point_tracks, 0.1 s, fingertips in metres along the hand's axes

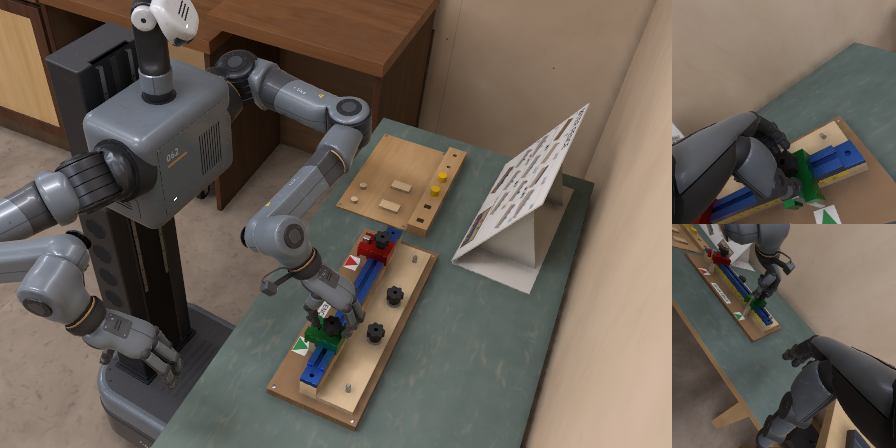R -328 232 1161, -6 71 70, 99 11 -2, 96, tips 17 -13 122, 29 106 123, 6 107 125, -18 107 121. L -9 192 1326, -5 71 70, -97 -22 15, 44, tips 17 -17 124, 26 -77 125, 6 -77 125, -13 -40 66. Camera 1179, 6 -71 -70
0: (128.9, 317.2, 1.077)
1: (105.3, 357.5, 1.162)
2: (173.5, 365.2, 1.160)
3 thumb: (0.017, -0.013, 0.122)
4 index: (0.029, 0.106, 0.123)
5 middle: (0.006, 0.107, 0.125)
6 ring: (-0.018, 0.107, 0.121)
10: (333.6, 282.9, 1.241)
11: (314.4, 319.4, 1.330)
12: (346.4, 327.3, 1.321)
13 thumb: (0.017, -0.017, 0.124)
14 index: (0.026, -0.077, 0.125)
15 middle: (0.006, -0.077, 0.125)
16 ring: (-0.013, -0.040, 0.066)

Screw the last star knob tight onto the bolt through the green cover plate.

0: (129.1, 317.2, 1.077)
1: (105.5, 357.6, 1.162)
2: (173.8, 365.2, 1.160)
4 index: (0.029, 0.106, 0.124)
10: (333.5, 283.3, 1.241)
11: (315.5, 319.9, 1.330)
12: (345.2, 327.3, 1.322)
13 thumb: (0.017, -0.021, 0.124)
14 index: (0.026, -0.073, 0.125)
15 middle: (0.006, -0.073, 0.125)
